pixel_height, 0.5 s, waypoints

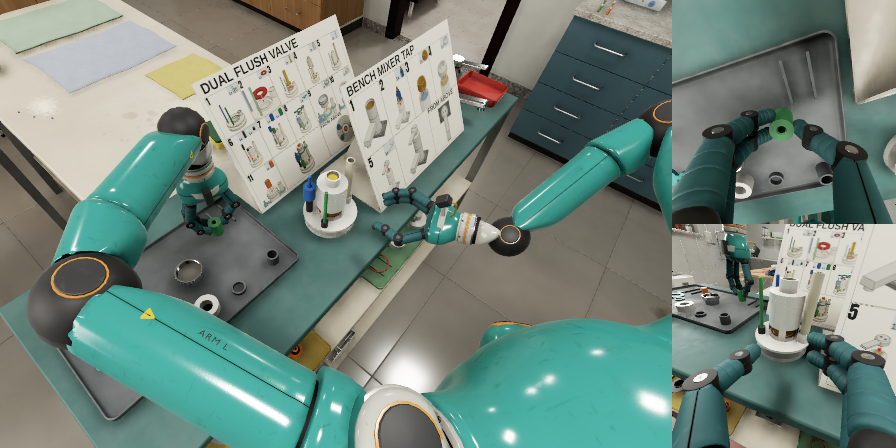R 139 578 461, -89 24 38, 35 -15 92, 50, tips 0 -34 146, 12 33 147, -12 33 146. L -211 611 446, 0 100 0, 87 0 49, 18, tips 0 17 145, 12 -17 147, -12 -18 146. Base. Camera 666, 5 80 59, 100 -6 0

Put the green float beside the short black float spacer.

R385212088500500500501t500500499i500500500m500500500 L257191144500523500485t500490497i500508497m500507498 B500500500
